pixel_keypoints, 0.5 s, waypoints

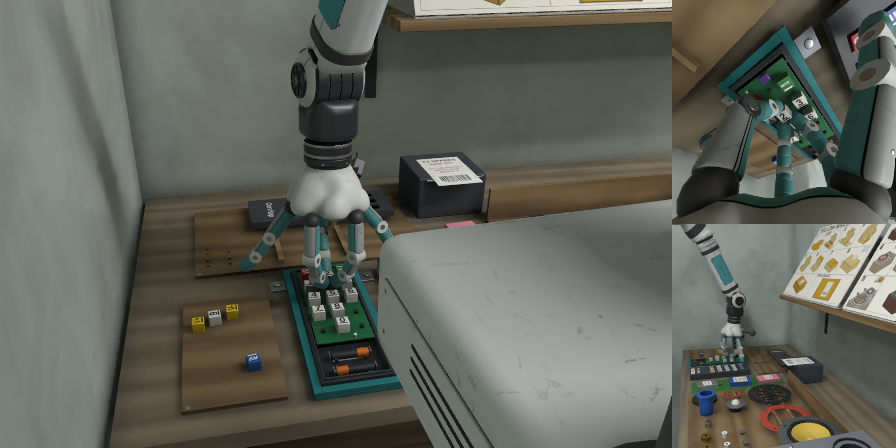R -11 64 805, -1 93 37, 21 36 -91, 15, tips 0 -16 147, 103 -34 137, 9 12 146, -9 12 146, -103 -33 138. Base. Camera 1289, 0 -89 -46

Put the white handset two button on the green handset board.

R494449504489569502493583508t500503498i500500500m499498499r500498499l495498496 B500500500
